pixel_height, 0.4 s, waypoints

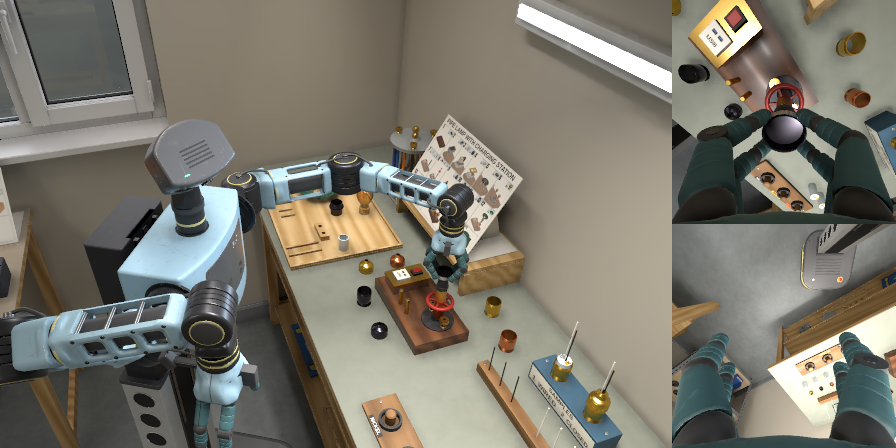R -161 751 521, 0 100 0, 20 0 98, 112, tips 19 -66 131, 19 66 131, -19 66 131, -19 -66 131. L 281 963 1096, 0 100 1, 96 0 -28, 24, tips 20 20 129, 19 -21 130, -19 -20 130, -19 21 129. Base. Camera 1175, 0 59 80, 100 0 0

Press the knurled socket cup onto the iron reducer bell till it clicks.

R229415424500500500500 L443275198500500500485t499475488i500539476m500539476r500460477 B500500500
